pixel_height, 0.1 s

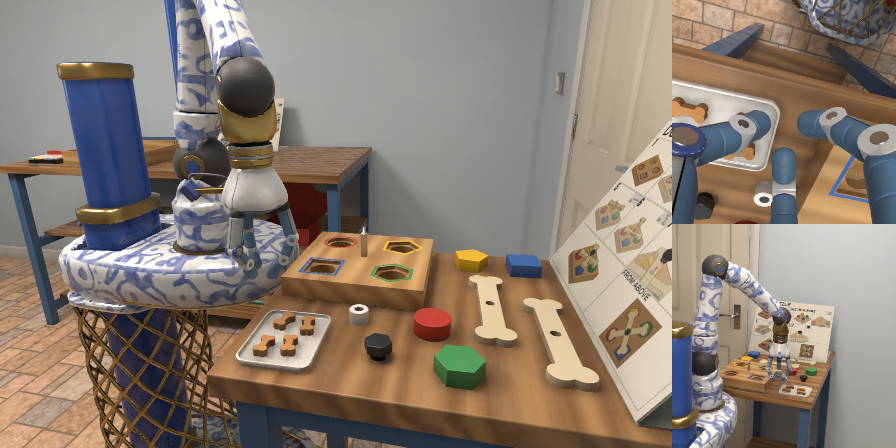R -118 253 590, 0 100 0, 49 0 87, 23, tips 0 -19 146, 17 10 146, -17 10 146. Base. Camera 336, -1 31 95, 100 2 0

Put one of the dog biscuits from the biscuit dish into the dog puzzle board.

R260264083500500500501t500500500i500500500m501500500 B506493503
